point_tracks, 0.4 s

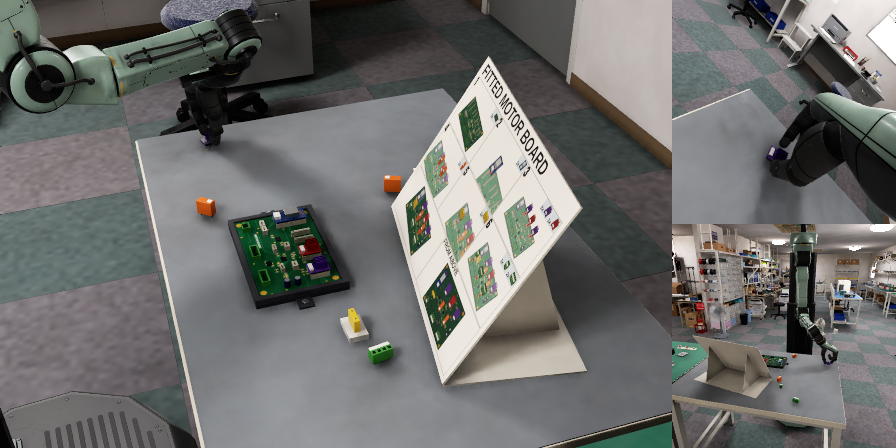R -243 -177 1654, 4 82 57, -55 -46 70, 12, tips 20 35 149, 20 79 150, 7 52 89, -13 48 79. Base. Camera 819, -4 -82 -57
0: (200.4, 72.9, 1.586)
1: (211.9, 133.8, 1.643)
2: (204.5, 127.4, 1.665)
3: (0.020, 0.035, 0.149)
4: (0.020, 0.079, 0.150)
5: (0.007, 0.052, 0.089)
6: (-0.013, 0.048, 0.079)
base: (0.000, 0.000, 0.000)

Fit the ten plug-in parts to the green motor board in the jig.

0: (200.6, 74.0, 1.587)
1: (211.2, 133.9, 1.648)
2: (205.6, 129.1, 1.664)
3: (0.020, 0.039, 0.149)
4: (0.022, 0.073, 0.150)
6: (-0.013, 0.048, 0.080)
